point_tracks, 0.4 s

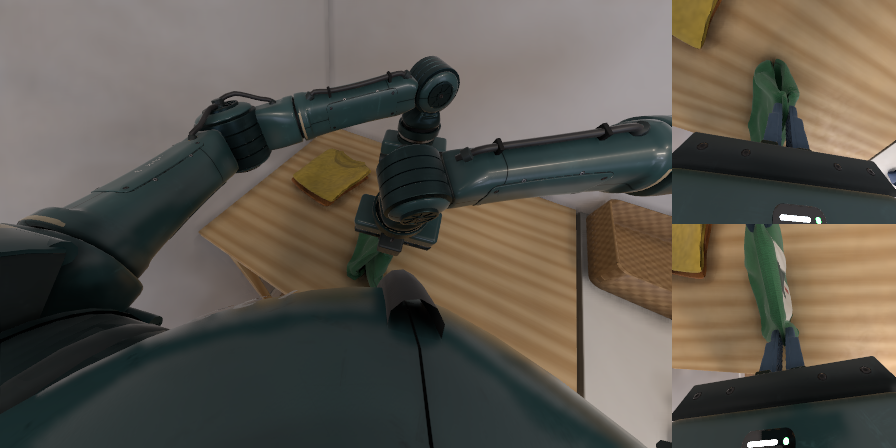R 97 28 416, 11 31 94, 95 26 -20, 7. L 144 -79 500, 1 61 79, 95 24 -20, 7. Base. Head 14 53. Camera 1276, 0 -61 -79
0: (396.9, 215.6, 0.303)
1: (380.1, 235.9, 0.418)
2: (394.3, 239.8, 0.413)
10: (413.9, 138.5, 0.405)
11: (405.6, 188.8, 0.497)
12: (393.3, 186.2, 0.502)
base: (0.000, 0.000, 0.000)
head: (0.248, 0.919)

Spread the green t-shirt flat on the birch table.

0: (390.7, 213.3, 0.305)
1: (375.2, 234.6, 0.421)
2: (389.6, 238.7, 0.415)
10: (407.9, 138.2, 0.408)
11: (400.5, 188.2, 0.500)
12: (388.7, 185.7, 0.505)
